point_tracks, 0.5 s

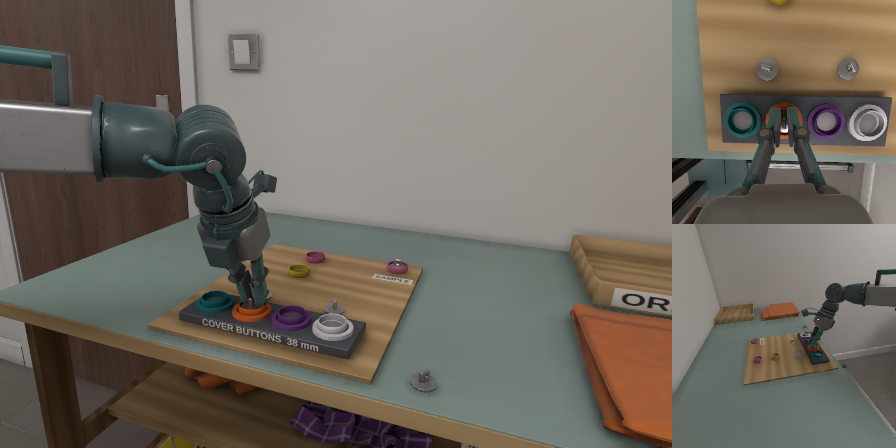R -114 93 608, 9 77 63, 96 11 -27, 8. Camera 320, 3 -96 -28
0: (232.0, 223.7, 0.532)
1: (243.6, 288.8, 0.611)
2: (261.9, 291.8, 0.604)

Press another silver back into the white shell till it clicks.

0: (232.2, 216.9, 0.529)
1: (239.1, 282.4, 0.610)
2: (266.8, 286.8, 0.599)
